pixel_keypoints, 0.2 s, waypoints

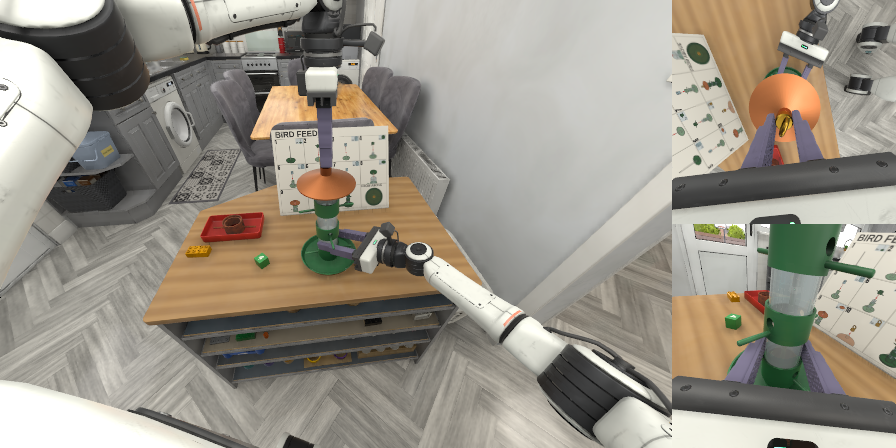R -22 43 657, -83 -14 54, 52 -57 64, 55. L -20 -145 489, 1 74 67, -2 67 -74, 27. Head 16 42. Camera 1264, 0 -74 -67

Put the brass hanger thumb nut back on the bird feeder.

R528532500485531505497510495 L486308504482404522495397484 E497500
